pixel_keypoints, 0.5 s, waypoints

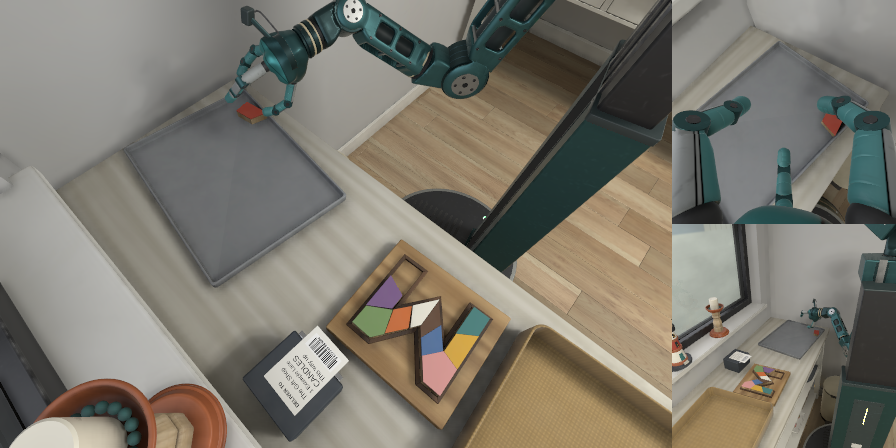R -180 -269 719, -74 37 56, 40 -44 81, 88, tips 0 -52 153, 45 26 153, -45 26 153. Base. Camera 677, 0 -47 -88

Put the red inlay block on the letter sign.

R453273548399331543431317544t500500500i500500500m500501500
